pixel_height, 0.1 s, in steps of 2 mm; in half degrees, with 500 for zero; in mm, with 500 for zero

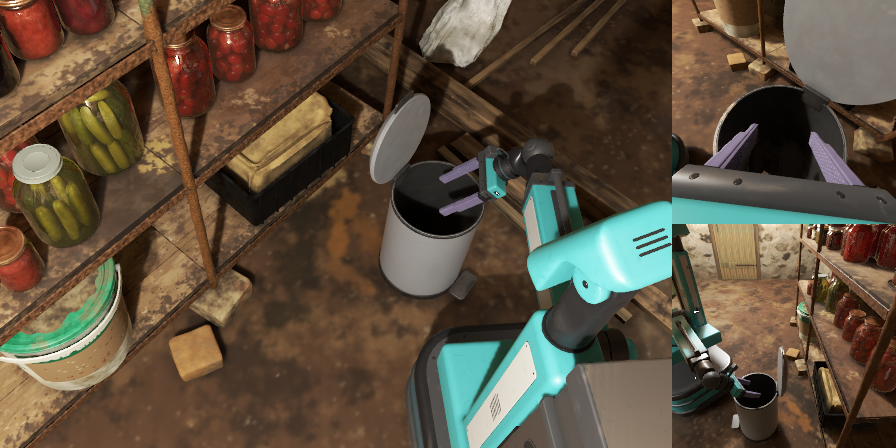R 341 1399 1016, -68 73 6, 9 0 100, 94. Camera 1760, 3 84 55, 100 -4 0

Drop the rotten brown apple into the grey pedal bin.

R456184203500500500500
